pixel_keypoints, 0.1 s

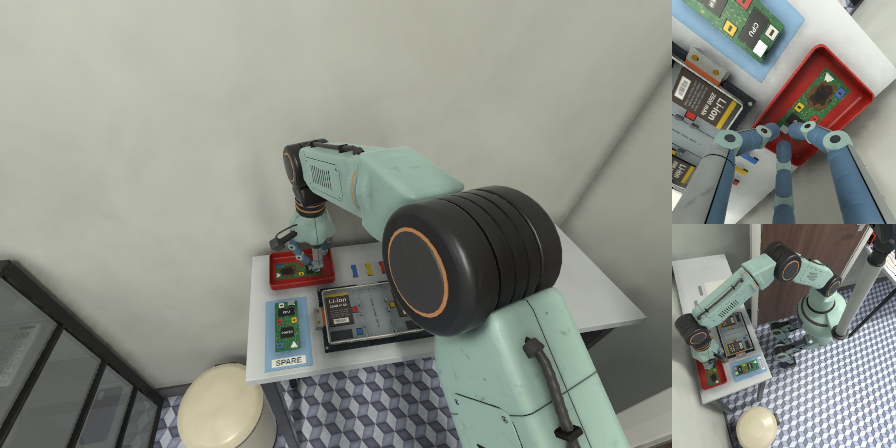R -51 83 698, -2 75 66, -29 -64 72, 13, tips 0 -14 146, 12 7 147, -13 7 146. Base. Camera 1390, 0 -73 -68

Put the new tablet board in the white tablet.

R466498465474566472466552467t500501500i499500500m500500500 B500500500
